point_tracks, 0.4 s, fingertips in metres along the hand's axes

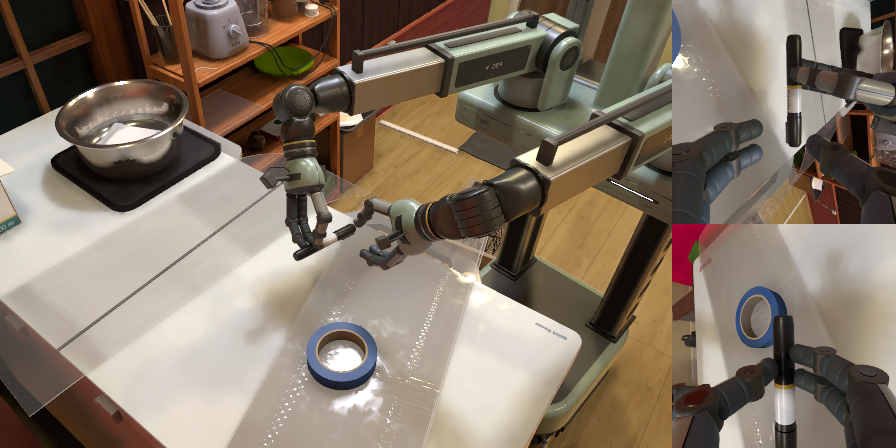R -41 30 1032, 14 99 4, -60 5 80, 9, tips 0 -13 144, 12 13 146, -12 14 147. L 53 22 998, -59 16 79, -33 -94 -5, 36, tips 0 27 146, 12 -25 147, -12 -25 147. Camera 1706, 0 -74 -68
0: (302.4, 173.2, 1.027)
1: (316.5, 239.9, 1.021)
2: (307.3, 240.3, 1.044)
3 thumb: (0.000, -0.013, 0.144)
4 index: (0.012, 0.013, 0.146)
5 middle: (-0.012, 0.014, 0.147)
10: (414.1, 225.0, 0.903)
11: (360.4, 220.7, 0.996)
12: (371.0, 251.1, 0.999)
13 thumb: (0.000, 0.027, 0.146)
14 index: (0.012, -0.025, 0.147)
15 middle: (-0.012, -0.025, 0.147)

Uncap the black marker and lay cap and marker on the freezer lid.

0: (300.1, 179.6, 1.010)
1: (314.8, 246.6, 0.992)
2: (308.9, 248.1, 1.008)
3 thumb: (0.000, 0.014, 0.129)
4 index: (0.012, -0.009, 0.136)
5 middle: (-0.012, -0.010, 0.135)
10: (414.3, 224.9, 0.903)
11: (360.6, 220.5, 0.997)
12: (371.2, 251.1, 1.000)
14 index: (0.012, -0.026, 0.147)
15 middle: (-0.012, -0.026, 0.147)
